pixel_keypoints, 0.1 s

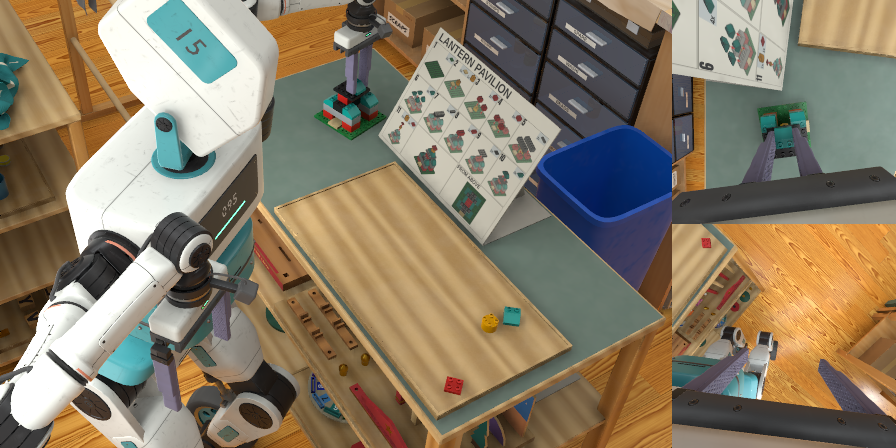R -201 206 1322, -3 71 71, -42 63 -65, 128. L 51 -334 2171, -3 71 71, -69 50 -52, 30. Base. Camera 2146, 3 -71 -70

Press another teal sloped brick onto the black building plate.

R356631500 L523228501517294504523289497 B500500500
